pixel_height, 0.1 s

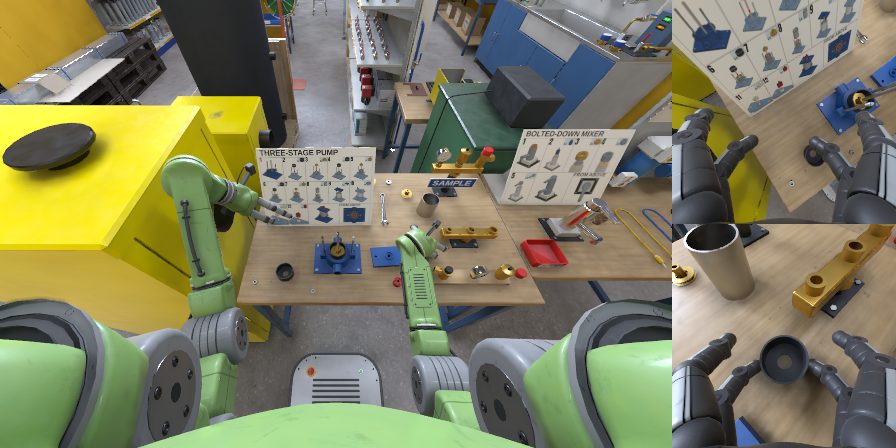R 335 715 424, 50 71 50, 70 0 -71, 107, tips 18 -61 147, 18 62 146, -18 35 147, -18 -35 147. L -213 520 423, 29 86 41, 82 0 -57, 126, tips 18 85 141, 18 -84 142, -18 -39 147, -18 39 147. Base. Head 0 55. Camera 751, 0 82 57, 100 0 0

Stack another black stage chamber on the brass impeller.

R426240036500500500509t500494500i500505500m500491499r500509499 L264207231500500500499t500501500i500499500m500500500r500500500 B500500500
